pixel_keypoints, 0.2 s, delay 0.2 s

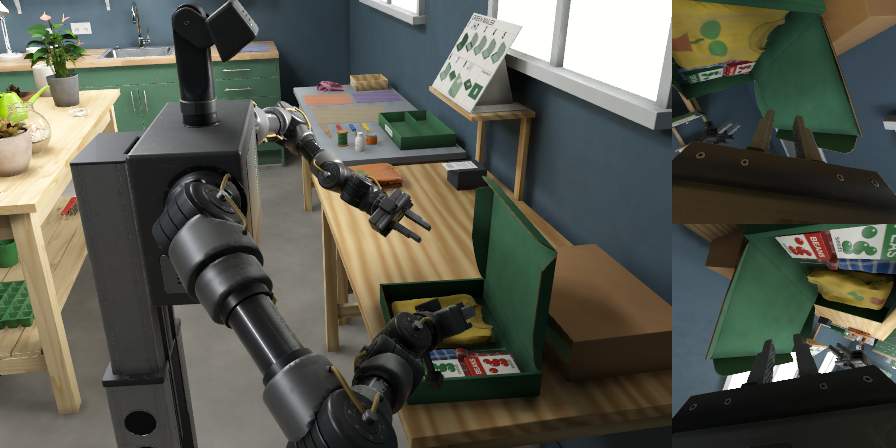R 231 169 1176, 61 -9 79, -71 38 59, 27. L 204 19 1516, 71 49 -51, 65 -74 20, 27. Base. Camera 1658, -2 -91 -41

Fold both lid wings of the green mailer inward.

R609654480645624488622634486 L555462508597490505582509505 B500500500
